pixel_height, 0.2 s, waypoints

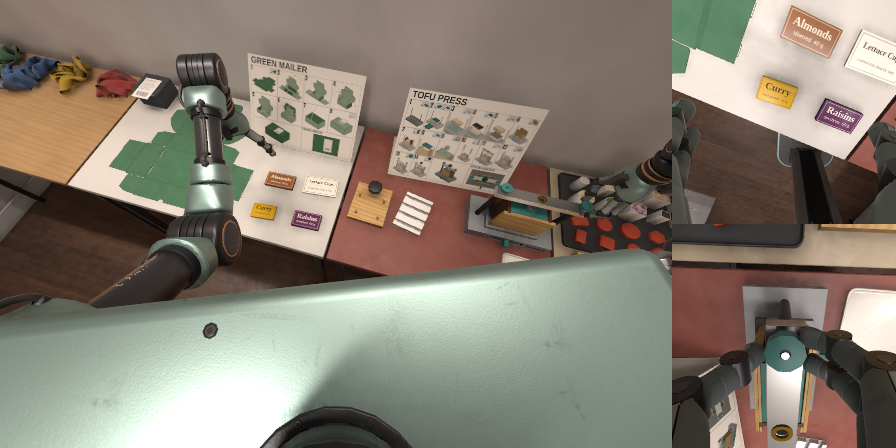R 698 624 323, 0 100 0, -20 0 -98, 27, tips 0 -23 146, 12 20 147, -12 22 147. L -254 567 452, 0 100 0, 99 0 11, 126, tips 0 75 145, 12 -74 147, -12 -74 147. Base. Camera 832, 0 92 39, 100 0 0

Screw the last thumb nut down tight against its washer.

R588204208500457500508t500496500i500506500m500503500 L244153266 B500500500
